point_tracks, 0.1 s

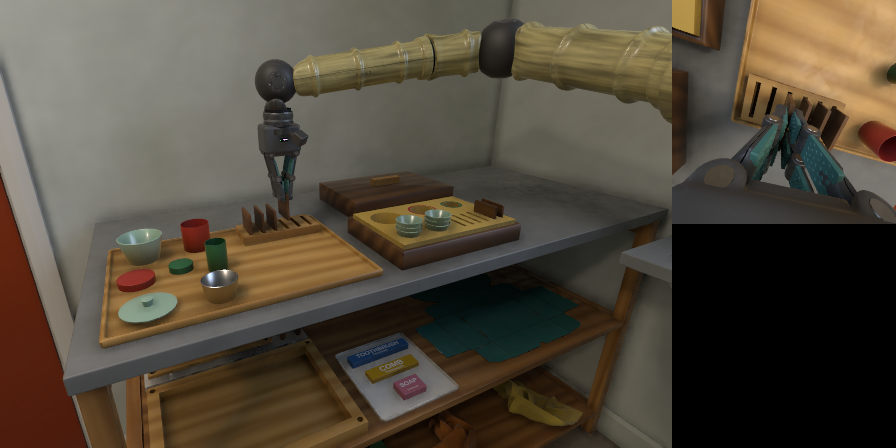R -121 -75 882, 0 93 36, -89 17 -43, 5. Camera 349, -1 -93 -36
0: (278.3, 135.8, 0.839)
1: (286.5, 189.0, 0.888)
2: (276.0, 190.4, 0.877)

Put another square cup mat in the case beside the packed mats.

0: (291.8, 127.0, 0.832)
1: (298.4, 181.2, 0.879)
2: (290.0, 182.3, 0.871)
